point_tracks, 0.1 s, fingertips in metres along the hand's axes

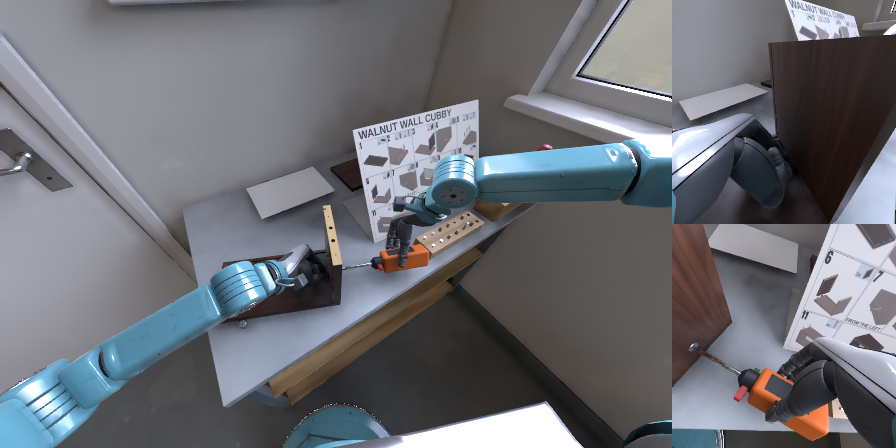R 141 72 536, -17 93 33, -9 -35 93, 37, tips 8 17 127, 22 69 129, 2 69 132. L -28 120 539, 62 51 59, 6 73 -68, 0, tips 21 -44 80, 18 -45 124, 6 -43 74. Base. Head -9 48. Camera 1288, 0 -67 -74
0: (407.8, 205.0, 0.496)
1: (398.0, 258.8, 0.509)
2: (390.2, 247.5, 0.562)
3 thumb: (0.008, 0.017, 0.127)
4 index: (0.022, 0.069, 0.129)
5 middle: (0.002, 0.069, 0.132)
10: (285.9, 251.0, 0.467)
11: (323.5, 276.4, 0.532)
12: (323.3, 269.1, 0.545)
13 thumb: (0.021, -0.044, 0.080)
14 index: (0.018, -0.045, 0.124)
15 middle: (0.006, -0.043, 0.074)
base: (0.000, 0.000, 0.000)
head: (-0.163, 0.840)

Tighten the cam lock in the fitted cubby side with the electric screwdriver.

0: (405.1, 205.3, 0.494)
1: (394.1, 257.7, 0.514)
2: (388.4, 249.4, 0.553)
3 thumb: (0.013, 0.036, 0.125)
4 index: (0.021, 0.059, 0.127)
5 middle: (0.004, 0.057, 0.128)
10: (289.5, 253.4, 0.474)
11: (326.1, 278.7, 0.538)
12: (325.9, 271.4, 0.552)
13 thumb: (0.022, -0.044, 0.081)
14 index: (0.015, -0.060, 0.127)
15 middle: (0.006, -0.043, 0.075)
